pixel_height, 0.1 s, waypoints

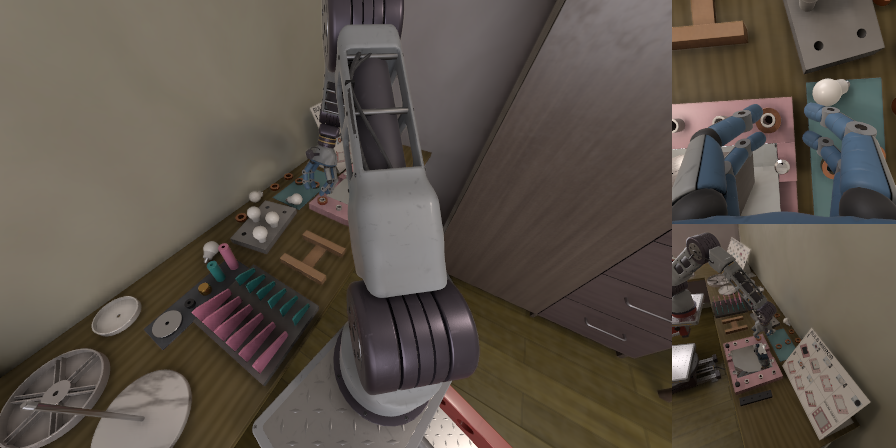R -66 492 660, -22 92 -32, -82 0 57, 46, tips 18 -31 147, 18 31 147, -18 30 146, -18 -31 146. Base. Camera 571, 0 72 70, 100 0 0

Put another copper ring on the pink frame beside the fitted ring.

R312176074500505500501t500500500i500500500m500500500r500501499 B500500500
